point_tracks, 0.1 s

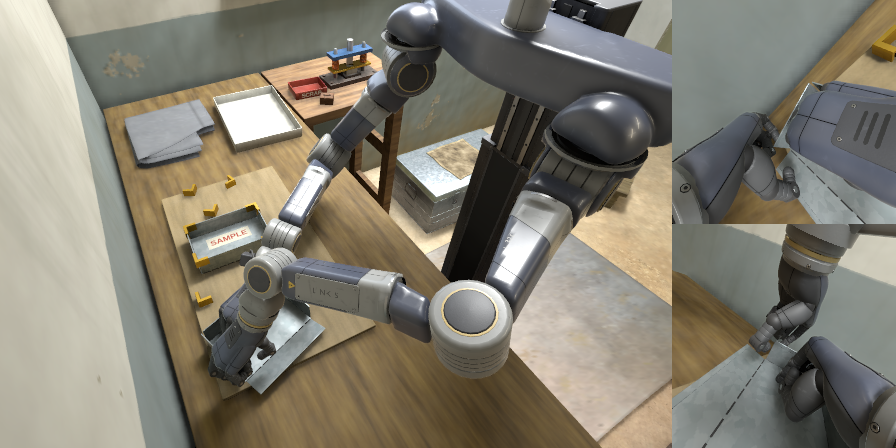R -178 252 779, -8 96 28, -53 20 -82, 0, tips 21 44 80, 17 48 125, 6 44 75, -10 40 66, -23 39 60. L -162 269 732, 21 73 65, 88 -43 21, 26, tips 17 -18 107, 16 -76 108, 6 -44 74, -10 -40 66, -22 -39 60. Base. Camera 761, 0 -69 -72
0: (246.9, 294.8, 0.746)
1: (249.6, 346.8, 0.787)
2: (242.4, 351.5, 0.771)
3: (0.021, 0.044, 0.080)
4: (0.017, 0.048, 0.125)
5: (0.006, 0.044, 0.075)
6: (-0.010, 0.040, 0.066)
7: (-0.023, 0.039, 0.060)
10: (223.2, 330.9, 0.654)
11: (260.0, 360.2, 0.736)
12: (237.1, 372.8, 0.727)
13: (0.017, -0.018, 0.107)
14: (0.016, -0.076, 0.108)
15: (0.006, -0.044, 0.074)
16: (-0.010, -0.040, 0.066)
17: (-0.022, -0.039, 0.060)
base: (0.000, 0.000, 0.000)

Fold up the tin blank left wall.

0: (247.4, 301.5, 0.757)
1: (251.2, 351.1, 0.803)
2: (244.1, 356.0, 0.787)
3: (0.022, 0.045, 0.081)
4: (0.016, 0.050, 0.125)
10: (223.2, 331.4, 0.657)
11: (259.7, 360.6, 0.739)
12: (237.9, 372.6, 0.730)
14: (0.016, -0.072, 0.107)
17: (-0.021, -0.039, 0.060)
